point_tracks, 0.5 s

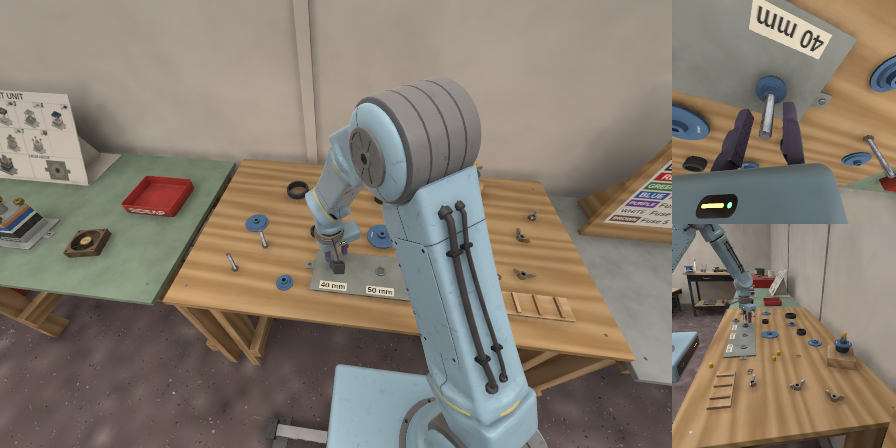R -16 84 725, 0 66 75, -90 33 -29, 36. Base. Camera 653, 0 -66 -76
0: (328.1, 225.1, 0.634)
1: (338.6, 251.3, 0.733)
2: (319.1, 259.3, 0.716)
base: (0.000, 0.000, 0.000)

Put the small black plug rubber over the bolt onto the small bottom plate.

0: (305.9, 190.8, 0.687)
1: (320.6, 218.9, 0.787)
2: (297.5, 227.2, 0.767)
